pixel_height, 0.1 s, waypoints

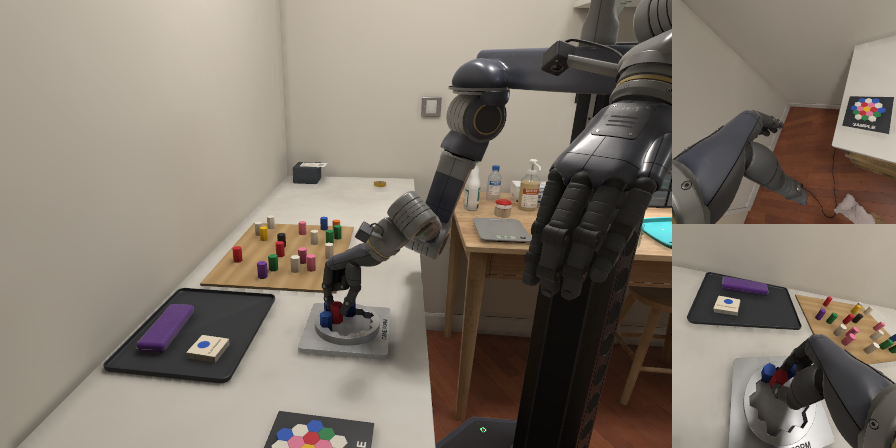R -2 457 781, -19 96 -23, -78 -1 63, 9, tips 15 29 124, 15 61 126, 7 45 63, -10 43 56, -22 42 51. L 214 169 373, 0 100 0, 79 0 62, 96, tips 15 12 123, 21 -106 124, 4 -106 125, -13 -107 122, -28 -104 102. Base. Camera 522, 0 34 94, 100 1 0

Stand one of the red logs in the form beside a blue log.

R336305062499500500491t500511497i502489497m500500500r500500500l500500500 L571254353500500500500 B500500501
